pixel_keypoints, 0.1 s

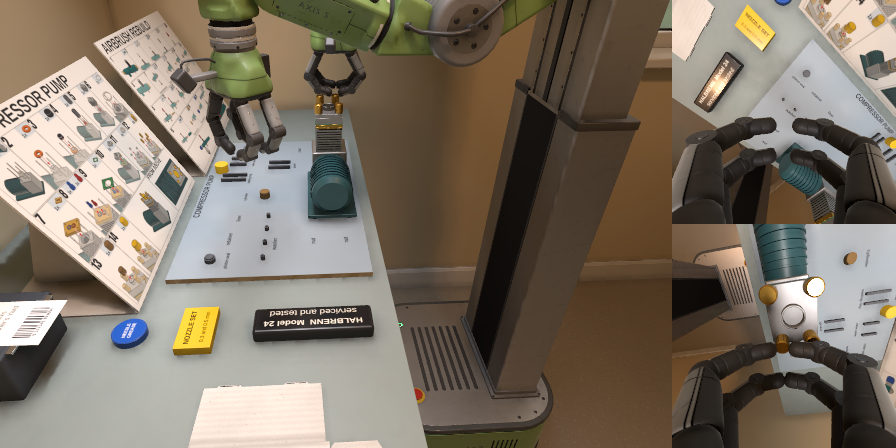R -1 -274 922, 1 76 65, -100 -4 6, 11, tips 18 -14 131, 18 13 131, -18 7 130, -18 -7 130. L -131 -103 652, 0 84 55, -69 -40 61, 15, tips 19 15 131, 18 -16 131, -18 -15 130, -18 15 130. Base. Camera 1278, 0 -84 -55

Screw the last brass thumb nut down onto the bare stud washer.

R497214500504301506487304493t500498500i500504500m500506500r500494500 L401271500t500500500i500500500m500501500r500500500 B500500500
